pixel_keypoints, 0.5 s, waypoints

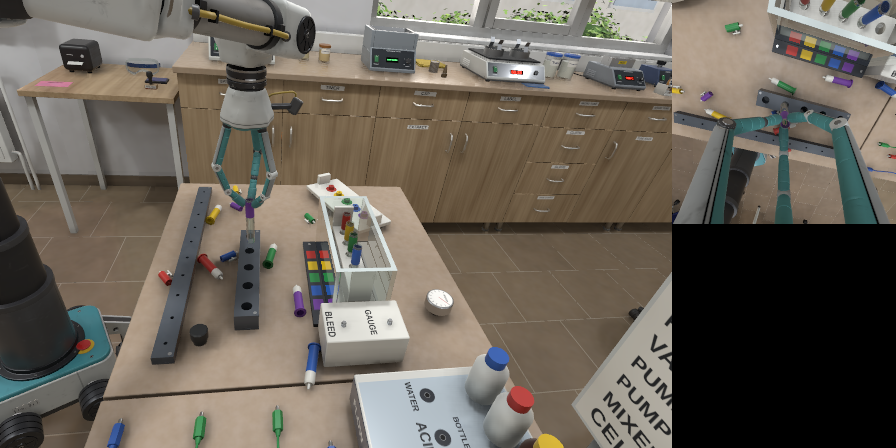R -158 -45 717, -10 83 55, -11 54 -83, 10, tips 0 -10 199, 11 6 200, -10 5 200. Base. Camera 526, 10 -83 -55

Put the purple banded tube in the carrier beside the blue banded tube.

R411318451414417451411424461t500510497i484493494m517493493 B500500500
